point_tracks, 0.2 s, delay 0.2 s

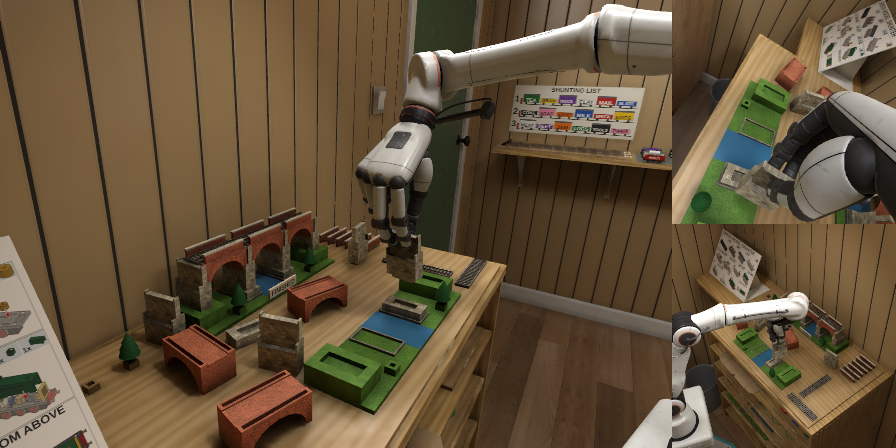R 122 19 762, 7 93 37, -66 32 -68, 5, tips 21 53 176, 34 80 178, 9 80 178, -15 61 79, -31 60 72. Base. Camera 417, 2 -95 -32
0: (402.3, 168.2, 0.718)
1: (407.3, 231.3, 0.770)
2: (399.5, 236.2, 0.753)
3: (0.021, 0.053, 0.176)
4: (0.034, 0.080, 0.178)
5: (0.009, 0.080, 0.178)
6: (-0.015, 0.061, 0.079)
7: (-0.031, 0.060, 0.072)
base: (0.000, 0.000, 0.000)

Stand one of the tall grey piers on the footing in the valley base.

0: (399.9, 187.6, 0.692)
1: (404.7, 251.4, 0.745)
2: (399.9, 256.2, 0.730)
3: (0.022, 0.065, 0.173)
4: (0.033, 0.074, 0.176)
5: (0.009, 0.075, 0.175)
